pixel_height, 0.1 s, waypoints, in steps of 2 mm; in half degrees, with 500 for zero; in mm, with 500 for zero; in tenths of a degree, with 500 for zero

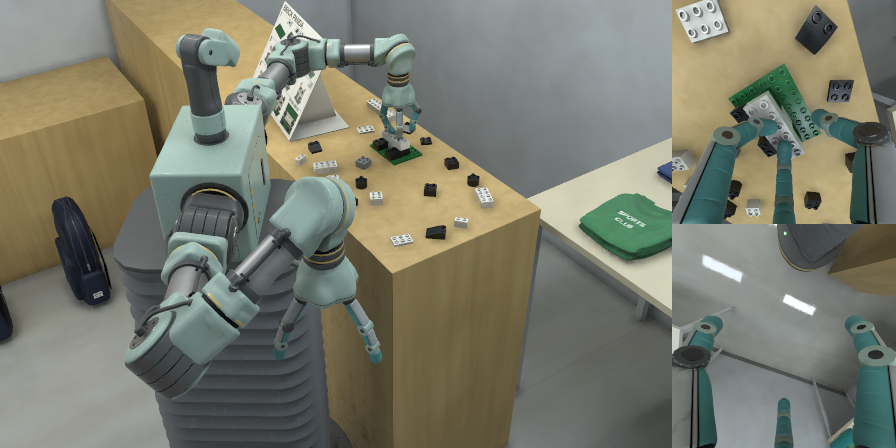R -49 802 805, 0 100 0, 91 0 41, 142, tips 0 -82 147, 71 41 147, -71 41 147. L 125 1037 1828, 1 100 0, 87 0 50, 37, tips 0 43 147, 16 -9 145, -16 -9 146. Base. Camera 2048, -3 59 80, 100 5 0

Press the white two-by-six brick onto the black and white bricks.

R328333623500499499500 L397138493500500500504t500500500i500495503m499495503 B500500499
